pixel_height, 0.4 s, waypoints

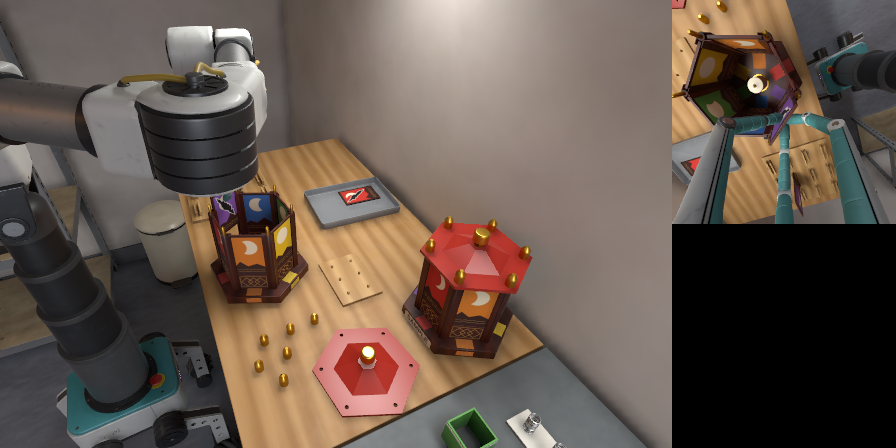R -237 478 691, 1 100 0, -88 0 47, 2, tips 0 -8 200, 4 5 199, -6 5 199. Camera 674, 1 63 78, 100 -1 0

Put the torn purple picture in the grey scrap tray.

R213157287500500500498t500507498i496494497m504495498
